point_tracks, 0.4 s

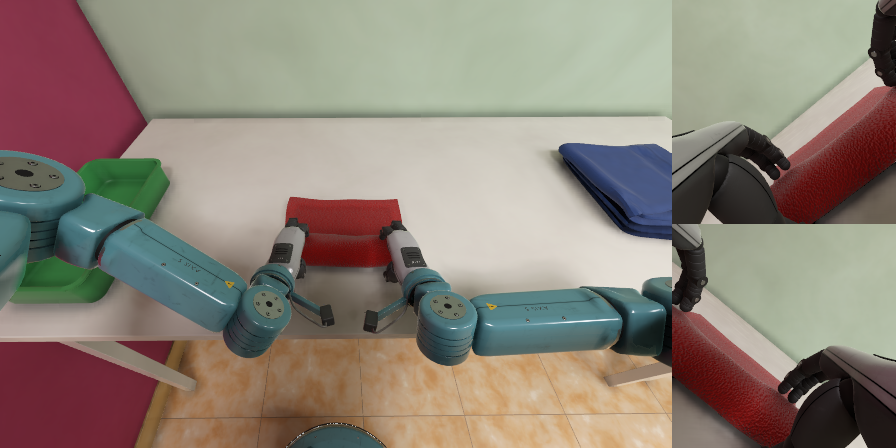R 104 63 546, -9 19 98, 0 -98 19, 63, tips 15 8 124, 21 86 125, 4 86 126. L -70 57 550, 8 19 98, 1 98 -19, 62, tips 15 -8 125, 21 -85 125, 4 -85 125. Base. Head 0 50. Camera 1292, 0 -64 -77
0: (406.7, 248.4, 0.429)
1: (386.7, 274.6, 0.538)
2: (385.1, 233.9, 0.554)
3: (0.015, 0.008, 0.124)
4: (0.021, 0.086, 0.125)
5: (0.004, 0.086, 0.126)
10: (285.8, 244.4, 0.433)
11: (300.8, 271.1, 0.543)
12: (301.5, 231.1, 0.558)
13: (0.015, -0.008, 0.125)
14: (0.021, -0.085, 0.125)
15: (0.004, -0.085, 0.125)
base: (0.000, 0.000, 0.000)
head: (-0.002, 0.872)

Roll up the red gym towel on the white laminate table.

0: (407.5, 233.4, 0.420)
1: (388.2, 268.7, 0.524)
2: (385.7, 228.0, 0.547)
10: (284.1, 231.2, 0.424)
11: (299.3, 266.2, 0.527)
12: (300.5, 225.9, 0.550)
15: (0.004, -0.085, 0.126)
